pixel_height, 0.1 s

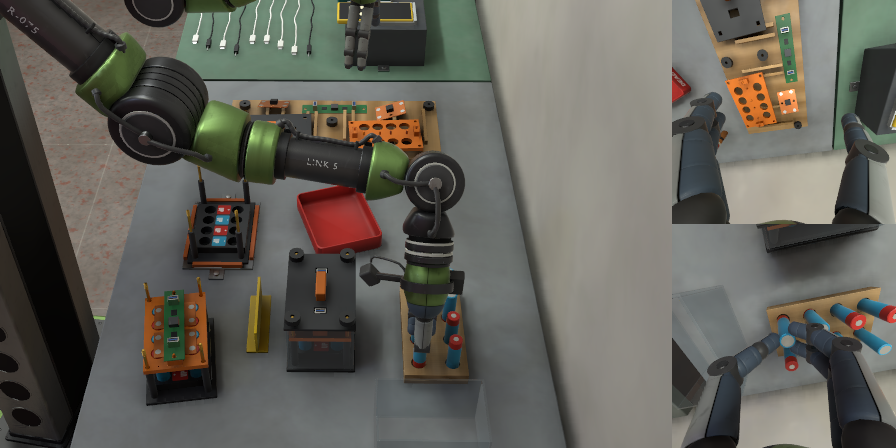R 113 919 754, 1 100 7, 10 -7 99, 8, tips 0 -12 145, 12 13 146, -12 13 146. L 50 830 1364, 0 100 0, 27 0 96, 126, tips 0 75 145, 12 -74 147, -12 -74 147. Base. Camera 1004, 0 69 73, 100 0 0

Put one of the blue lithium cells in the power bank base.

R419310129500499500492t500510495i500490496m500490496 L364038173500500500500 B500500500
